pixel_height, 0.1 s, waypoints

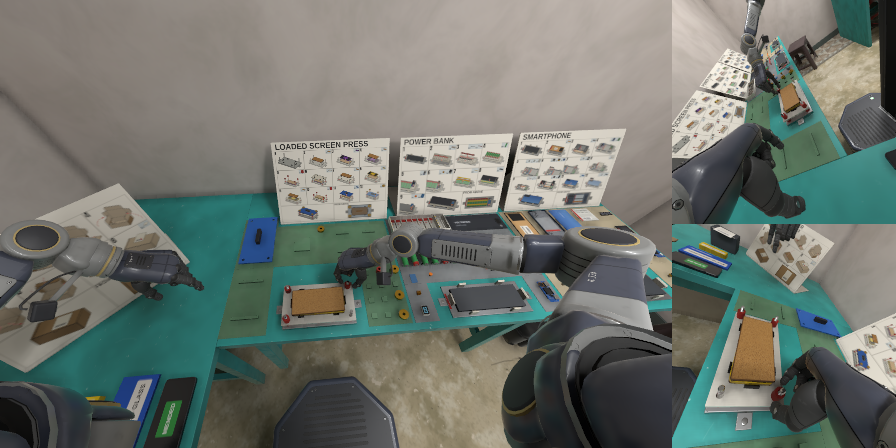R 35 609 299, -7 98 -16, -94 -1 34, 15, tips 15 26 124, 15 68 125, 7 44 69, -10 41 62, -22 41 55. L -366 499 223, 1 100 1, -97 1 -25, 51, tips 15 -2 124, 15 -92 126, 6 -44 74, -10 -40 66, -21 -39 59. Base. Camera 667, 0 76 65, 100 0 0

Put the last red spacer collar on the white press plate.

R351274088500501499501t500499500i500501500m499500504r500500502l501498503 L178290169500498500499t500501500i500500500m500500500r500500500l499500499 B500500500
